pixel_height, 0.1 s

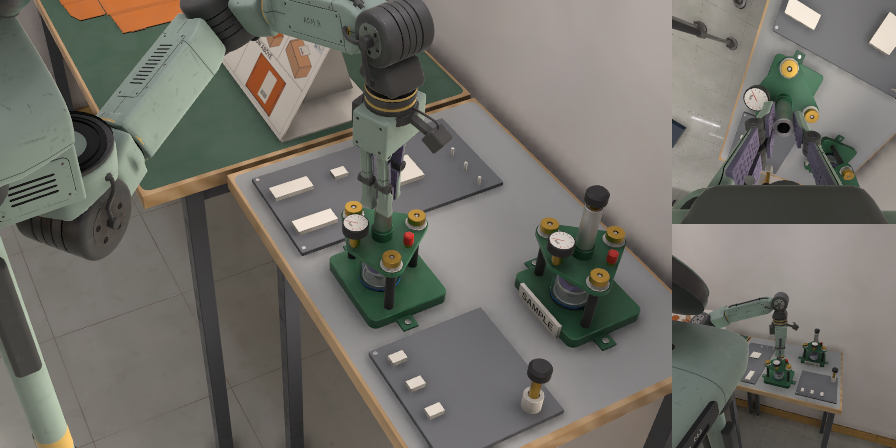R 71 832 927, 0 100 0, 62 0 78, 22. Base. Camera 1005, 1 69 72, 100 -1 0

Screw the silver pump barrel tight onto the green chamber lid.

R384191173500476500510 B500500500
